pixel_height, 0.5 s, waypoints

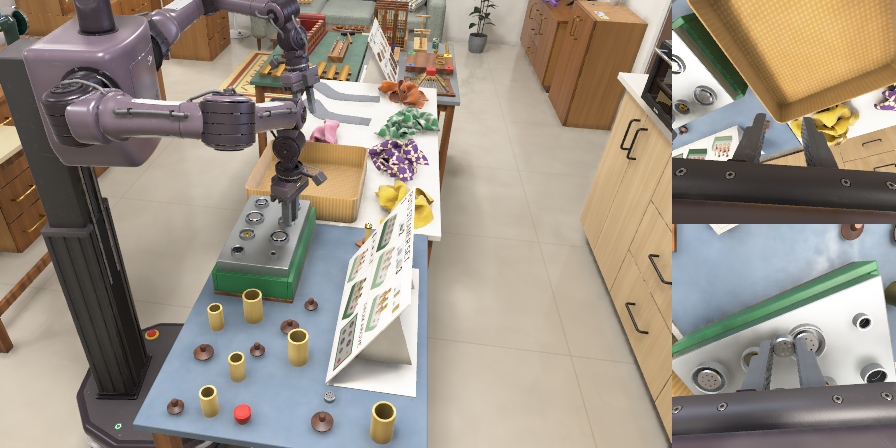R -94 773 1109, 0 100 0, -44 0 -90, 23. L -67 631 1451, 20 96 -17, 65 0 76, 36. Base. Camera 937, 2 58 81, 100 -3 0

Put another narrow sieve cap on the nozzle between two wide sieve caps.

R284207156500495499497 L306111306501500501500
